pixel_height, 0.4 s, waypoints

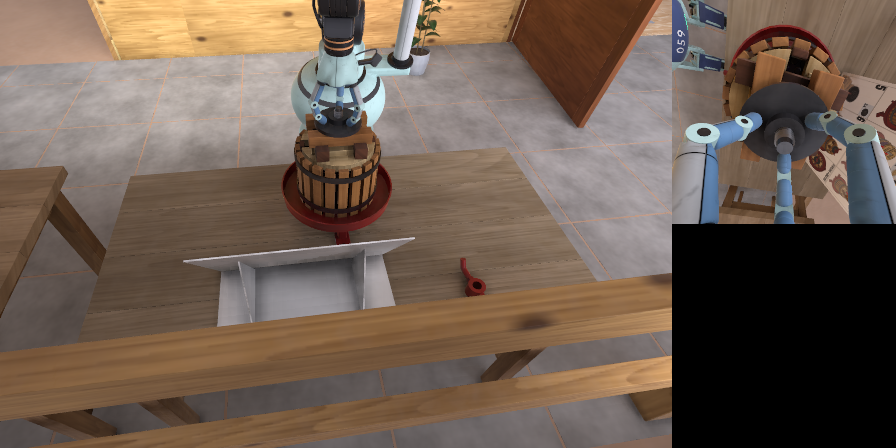R 11 495 752, 0 100 -1, -12 -1 -99, 56, tips 0 -37 146, 31 18 146, -30 18 146. Base. Camera 809, 1 76 65, 100 -2 0

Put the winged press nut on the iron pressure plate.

R337091372472500502501t500501500i500500500m499500500 B500500500
